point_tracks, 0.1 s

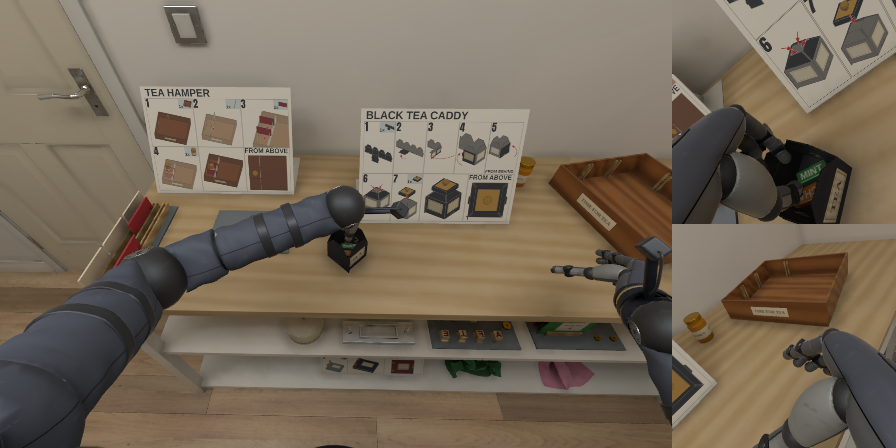R 481 76 602, -23 -11 97, 95 -22 20, 94, tips 15 -8 124, 21 101 126, 4 101 126, -12 102 121, -28 101 104. L 28 25 736, 0 67 74, 0 74 -67, 11, tips 15 -29 124, 15 -65 126, 7 -45 65, -10 -42 58, -21 -41 53. Camera 640, 0 -67 -74
0: (656.7, 279.9, 0.486)
1: (557.2, 269.5, 0.591)
2: (603.6, 254.9, 0.614)
3: (0.015, -0.008, 0.124)
4: (0.021, 0.101, 0.126)
5: (0.004, 0.101, 0.126)
6: (-0.012, 0.102, 0.121)
7: (-0.028, 0.101, 0.104)
10: (348.5, 196.4, 0.647)
11: (347.0, 238.3, 0.726)
12: (346.7, 228.4, 0.747)
13: (0.015, -0.029, 0.124)
14: (0.015, -0.065, 0.126)
15: (0.007, -0.045, 0.065)
16: (-0.010, -0.042, 0.058)
17: (-0.021, -0.041, 0.053)

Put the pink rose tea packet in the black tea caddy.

0: (656.9, 280.0, 0.486)
1: (557.4, 269.5, 0.591)
2: (603.6, 255.0, 0.613)
3: (0.015, -0.008, 0.125)
4: (0.021, 0.102, 0.126)
5: (0.004, 0.101, 0.125)
10: (350.1, 186.4, 0.630)
11: (350.7, 230.5, 0.709)
12: (349.2, 218.3, 0.733)
13: (0.015, -0.024, 0.124)
14: (0.015, -0.070, 0.126)
15: (0.007, -0.044, 0.072)
16: (-0.010, -0.042, 0.061)
17: (-0.021, -0.040, 0.057)
